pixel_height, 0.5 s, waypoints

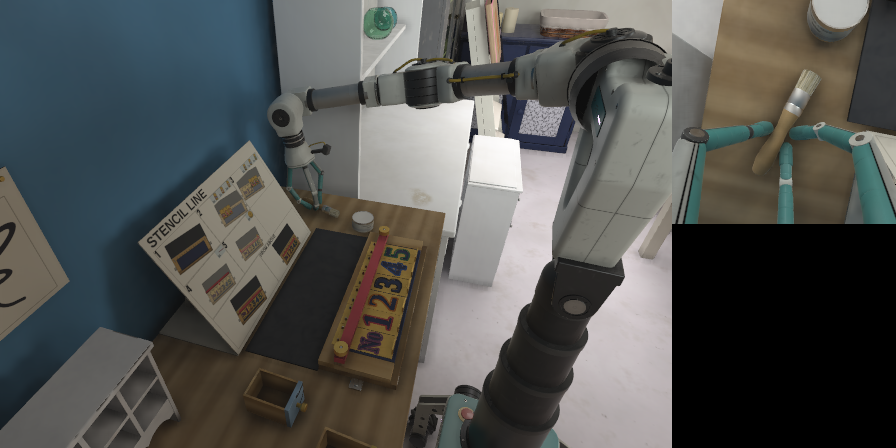R -75 695 1016, 22 98 -3, -59 10 -80, 18, tips 0 -21 199, 10 8 198, -10 8 198. Base. Camera 716, -1 60 80, 100 2 0

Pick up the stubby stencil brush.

R313193060500500500485t500510497i502494500m498494500 B500500500
